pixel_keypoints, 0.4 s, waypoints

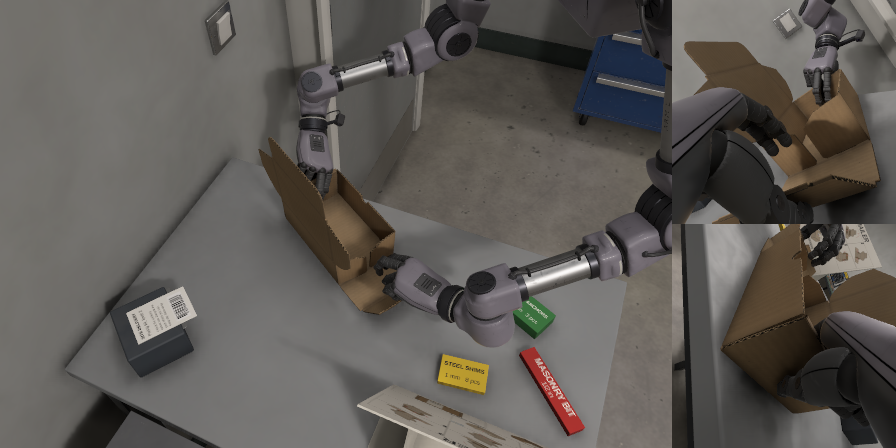R -60 -73 1323, -32 81 49, 37 59 -72, 4, tips 14 57 121, 23 73 126, 5 78 124, -12 42 54, -28 40 51. L 117 113 1122, -40 22 89, 65 75 10, 57, tips 15 -11 124, 24 -83 125, 5 -83 125, -11 -40 67, -27 -37 59. Base. Camera 1012, -5 -62 -78

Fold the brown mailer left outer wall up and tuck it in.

R494389505474453504478459508t507528483i498474493m500490499r500501502l500500501 L582531485562570486538529487t500500500i500500500m500500500r500500499l500500500 B500500500
